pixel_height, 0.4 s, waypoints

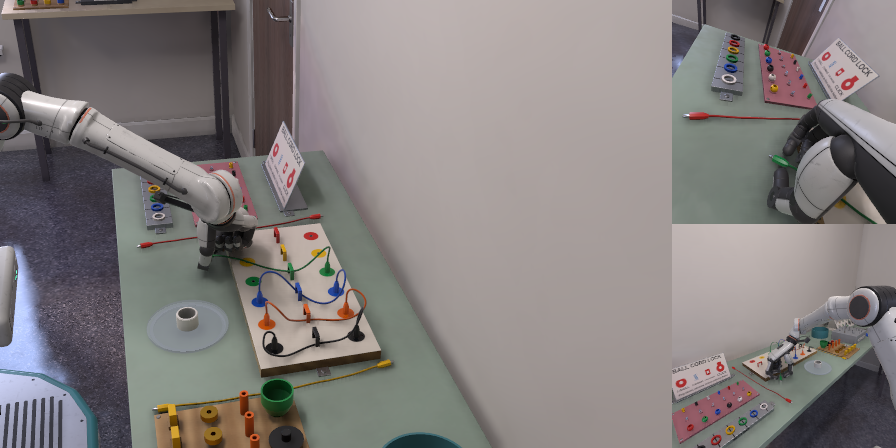R -237 998 1427, -19 98 4, 22 0 97, 11, tips 24 44 155, 25 90 157, 9 62 106, -14 57 94, -31 56 85. Base. Camera 1002, 2 53 85, 100 -4 0

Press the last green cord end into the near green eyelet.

R210258004500500500491t500507500i500495500m500500500r500500499l501500499 B500500500
